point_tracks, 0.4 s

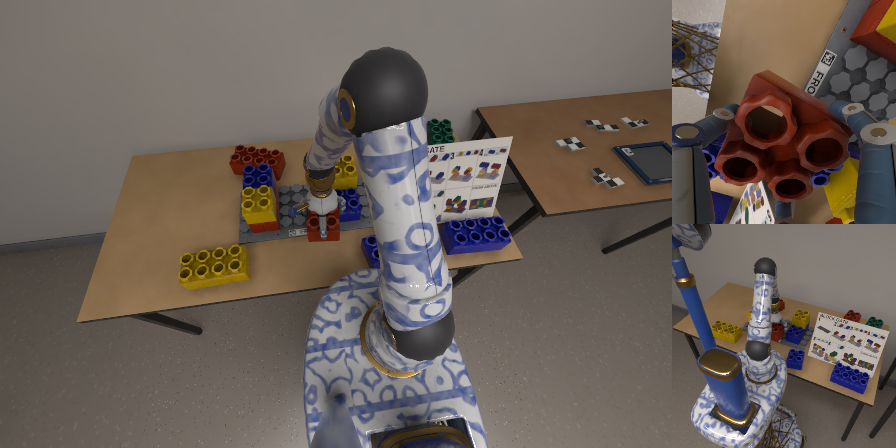R -39 -16 818, 0 50 87, -4 -87 50, 109, tips 0 -60 147, 57 32 147, -55 31 147. Base. Head -8 60. Camera 859, 0 -50 -87
0: (320.9, 195.5, 0.714)
1: (322.8, 236.3, 0.786)
2: (322.2, 201.1, 0.850)
3: (0.000, -0.060, 0.147)
4: (0.057, 0.032, 0.147)
5: (-0.055, 0.031, 0.147)
base: (0.000, 0.000, 0.000)
head: (-0.141, 1.046)

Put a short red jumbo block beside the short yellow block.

0: (337.4, 161.6, 0.709)
1: (339.2, 203.7, 0.785)
2: (335.2, 174.7, 0.842)
3: (0.000, -0.049, 0.147)
4: (0.038, 0.022, 0.148)
5: (-0.037, 0.021, 0.147)
